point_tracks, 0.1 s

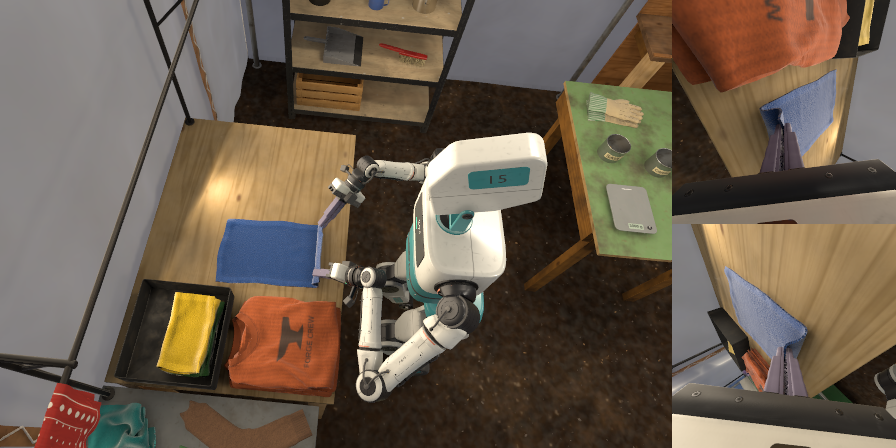R -47 -3 1612, -61 75 25, 70 36 62, 3. L -62 167 1524, -67 2 74, -70 -36 -62, 3. Base. Camera 2304, 6 -45 -89
0: (342.3, 196.6, 1.581)
1: (319.7, 221.0, 1.605)
2: (324.2, 223.3, 1.619)
10: (340.8, 274.4, 1.435)
11: (314.3, 271.2, 1.517)
12: (319.1, 273.2, 1.531)
base: (0.000, 0.000, 0.000)

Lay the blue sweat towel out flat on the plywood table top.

0: (344.5, 198.0, 1.589)
1: (322.7, 222.7, 1.616)
2: (326.8, 224.6, 1.628)
10: (343.0, 275.2, 1.443)
11: (317.6, 272.6, 1.528)
12: (321.9, 274.3, 1.540)
